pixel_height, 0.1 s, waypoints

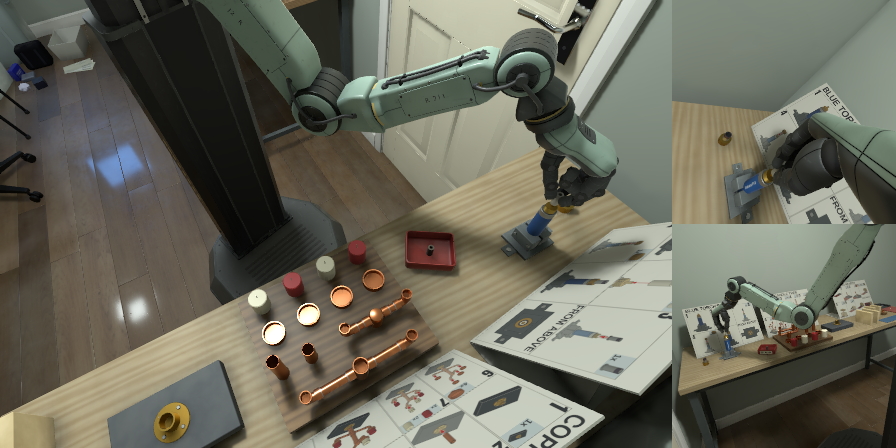R 364 526 400, 1 99 -11, 93 -5 -36, 1, tips 19 47 149, 32 66 150, 8 69 150, -13 51 67. Base. Camera 689, -5 83 55, 100 6 0

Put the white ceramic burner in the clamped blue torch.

R557192162500501500499t501511496i498494499m500495498r500499501 B500500500
